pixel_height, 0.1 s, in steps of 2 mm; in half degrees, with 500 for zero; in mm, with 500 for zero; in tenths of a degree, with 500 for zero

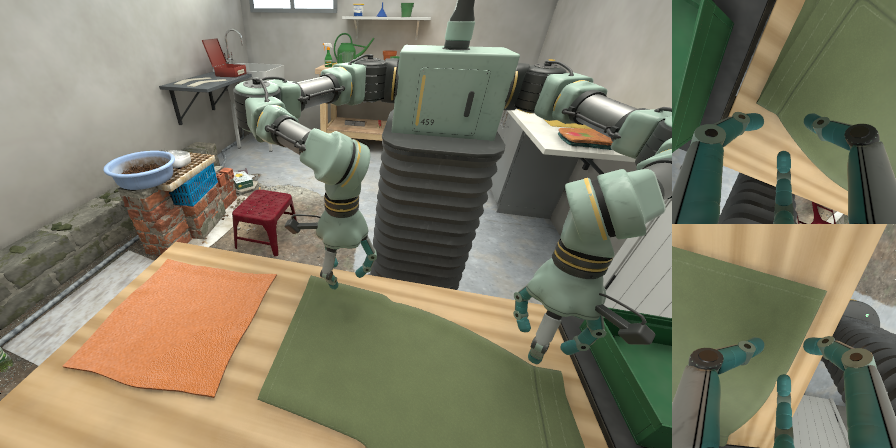R 16 430 456, 3 100 1, 49 -2 87, 52, tips 0 -34 147, 29 17 147, -29 17 147. L 332 428 295, 3 100 -9, -71 -5 -71, 53, tips 0 34 147, 30 -17 147, -30 -17 146. Base. Camera 1358, 0 57 82, 100 -1 0

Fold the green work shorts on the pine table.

R336271460500491501501t500500500i500500500m500500500 L545350460503481502500t500501500i500500500m500500500 B500500500
